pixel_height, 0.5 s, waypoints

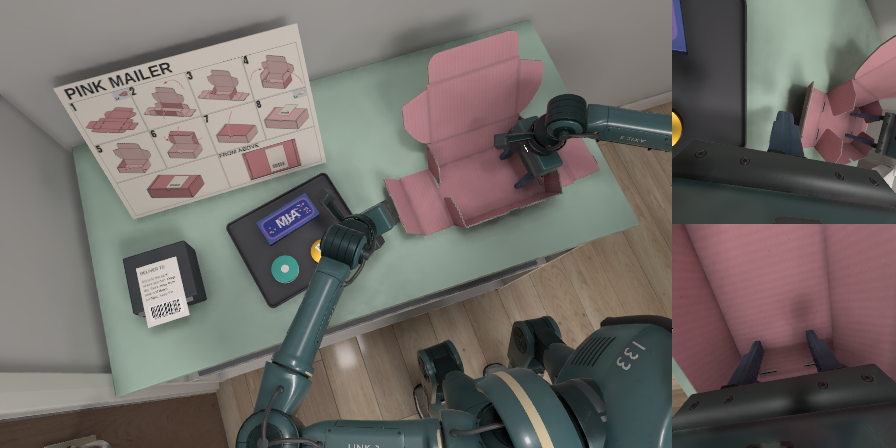R 376 943 418, -9 100 -3, -34 0 94, 60. L 81 903 305, 33 78 53, 80 -53 29, 0. Base. Camera 958, 0 95 30, 100 0 0

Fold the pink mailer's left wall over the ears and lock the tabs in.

R510171000499500501501 L377215025491500520500 B500500500
